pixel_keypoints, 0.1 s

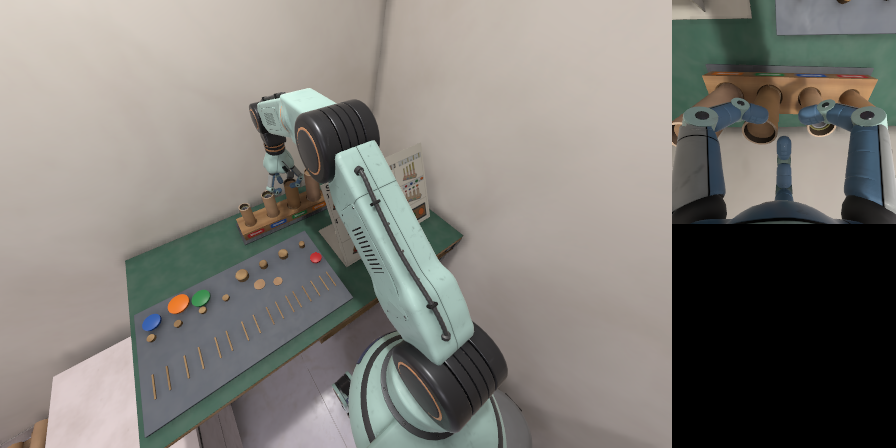R -181 -128 786, 0 63 78, -100 4 -3, 37, tips 0 -27 132, 22 13 131, -23 13 131. Base. Camera 700, 0 -63 -77

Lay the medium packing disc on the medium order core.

R434422460452465464432465465t500499501i502501501m498500501 B500500500
